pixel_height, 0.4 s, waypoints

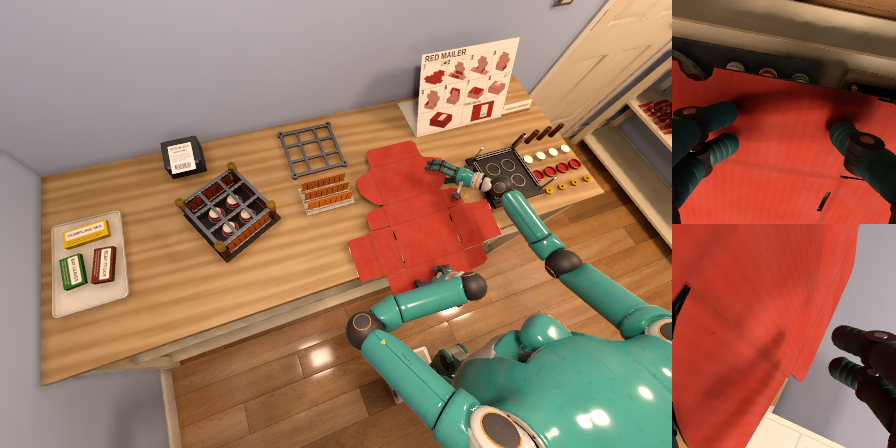R 428 912 629, -79 39 48, -47 -88 -6, 59, tips 0 -39 145, 12 38 146, -12 37 146. L 386 969 247, -11 94 33, -90 5 -44, 59, tips 0 39 146, 12 -38 147, -12 -38 147. Base. Camera 974, 8 91 40, 100 -8 0

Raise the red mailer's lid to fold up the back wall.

R431170062500500500501i500500500m500500500 L428254040529500510499t500500500i500500500m500499500 B500500500
